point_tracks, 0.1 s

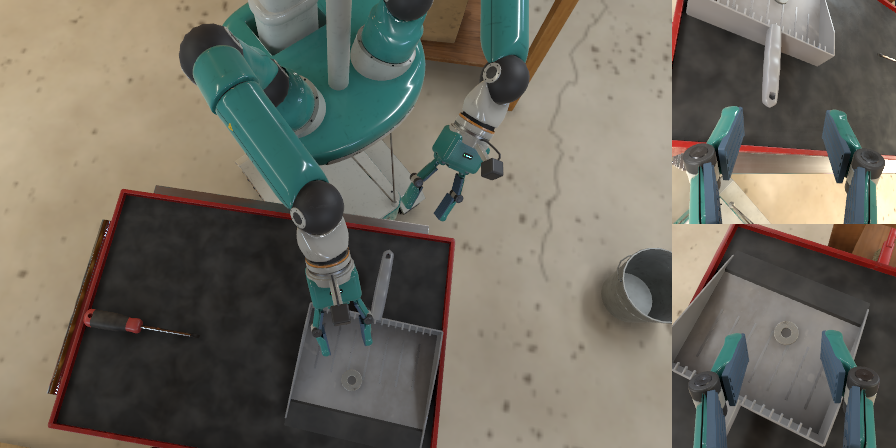R 15 179 816, 17 87 47, -97 23 -7, 53. L 151 -30 887, -45 81 38, -87 -28 -41, 58. Camera 1001, 0 -32 -95
0: (330.8, 275.3, 0.760)
1: (367.3, 333.0, 0.819)
2: (321.4, 344.7, 0.814)
10: (463.1, 142.9, 0.842)
11: (406.0, 197.9, 0.871)
12: (442.8, 211.7, 0.903)

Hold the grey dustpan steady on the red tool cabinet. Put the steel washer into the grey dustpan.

0: (330.8, 275.4, 0.760)
1: (367.3, 333.1, 0.819)
2: (321.4, 344.8, 0.814)
10: (465.3, 139.7, 0.837)
11: (407.7, 195.0, 0.866)
12: (444.6, 209.0, 0.898)
